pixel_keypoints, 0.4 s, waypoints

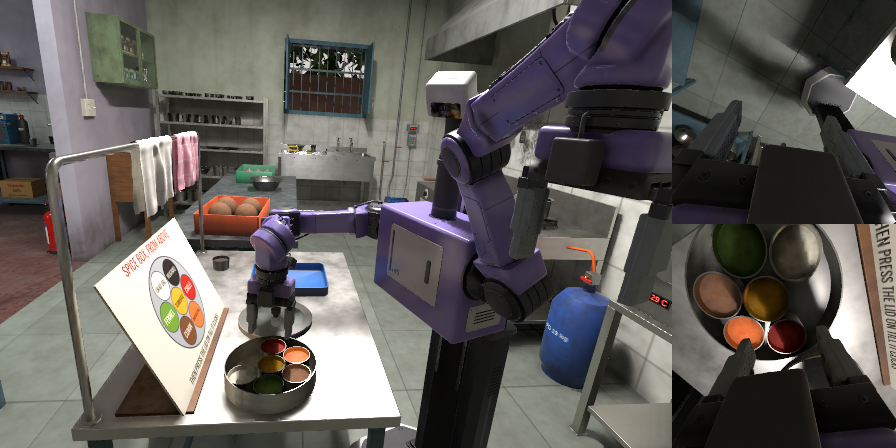R -148 237 824, -8 96 27, -99 -11 13, 73. L 221 38 341, -6 96 28, -44 -28 86, 94. Base. Camera 573, 6 -96 -28

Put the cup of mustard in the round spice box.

R433548633448620615418605643 L768362501681529500803599500 B500500500
